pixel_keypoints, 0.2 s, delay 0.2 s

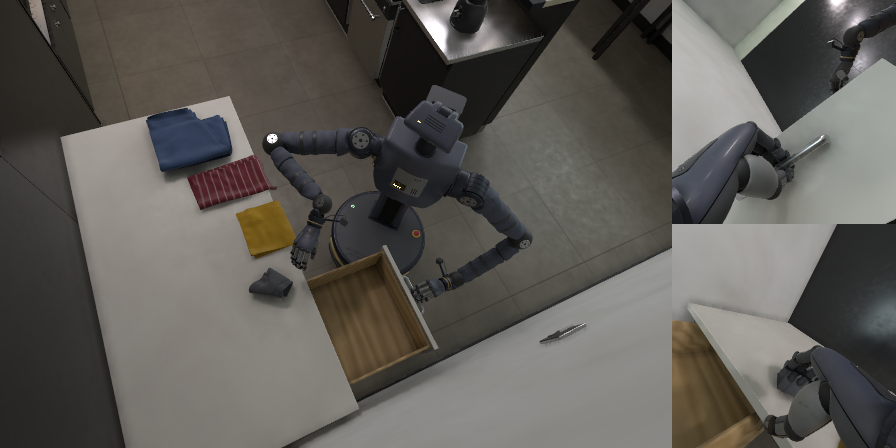R -104 141 1472, -11 80 58, -44 49 -76, 56, tips 15 11 125, 21 82 125, 4 82 125, -13 83 122, -28 85 109. L 313 286 1636, -89 44 10, 24 27 93, 0, tips 16 -43 122, 21 -51 124, 4 -49 122, -12 -51 121, -28 -59 109. Base. Camera 2252, 11 -41 -90

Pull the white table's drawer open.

R475517499477545502466564497t500500500i500501500m500501500r500500500l500501500 L603583499576602499576601499t504472485i498514493m501504498r501504498l500502500 B500500500
